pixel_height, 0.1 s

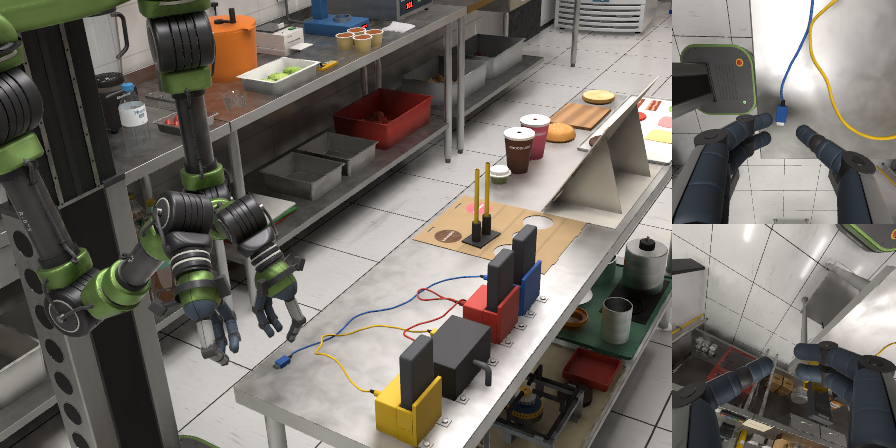R -220 744 982, 26 95 -18, 1 18 98, 20, tips 0 -19 129, 12 18 131, -12 18 131. L -165 886 1249, 1 100 -1, 77 -1 -64, 26, tips 0 22 146, 12 -21 146, -12 -21 146. Base. Camera 965, -3 47 88, 100 7 0

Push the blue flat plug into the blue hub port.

R227358220500500500501t500500500i500500500m500500500 L283341050501505501499t500500500i500500500m500500500 B500500500
